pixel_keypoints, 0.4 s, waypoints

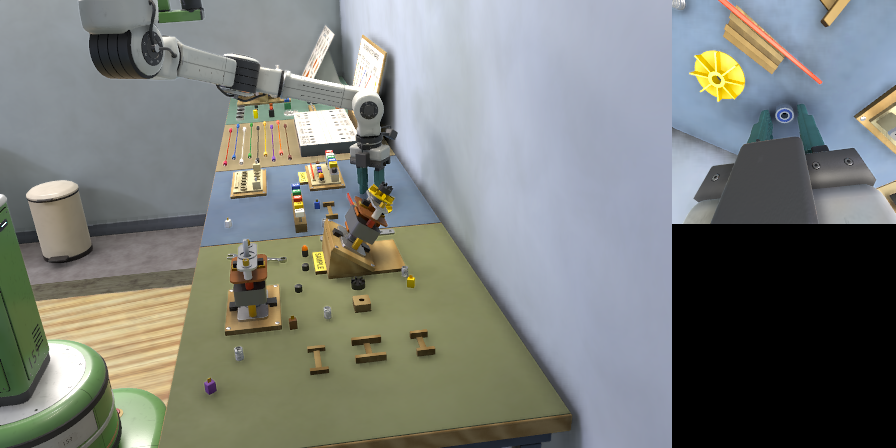R 94 -91 1651, 7 91 41, -82 -18 54, 38. Base. Camera 608, -6 -91 -40

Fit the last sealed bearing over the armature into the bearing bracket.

R532386501538451507531449495 B500500500
